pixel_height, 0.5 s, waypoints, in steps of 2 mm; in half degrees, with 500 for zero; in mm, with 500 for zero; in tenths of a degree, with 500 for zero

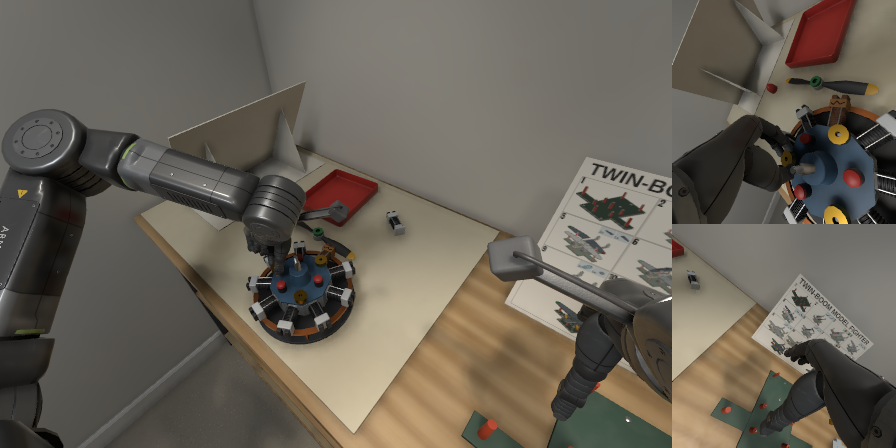R 222 324 131, 0 100 0, 67 0 74, 96, tips 15 -12 123, 21 106 124, 4 106 125, -13 107 122, -28 104 102. L -154 461 386, -17 97 -16, 32 -10 -94, 16, tips 15 -31 124, 24 -61 125, 7 -63 125, -9 -40 59, -21 -40 53. Base. Camera 1398, -5 68 73, 100 8 0

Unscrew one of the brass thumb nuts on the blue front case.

R580356537500500500500 L275264469500375500485t500495499i500502499m500503499r500499498l500499499 B500500500
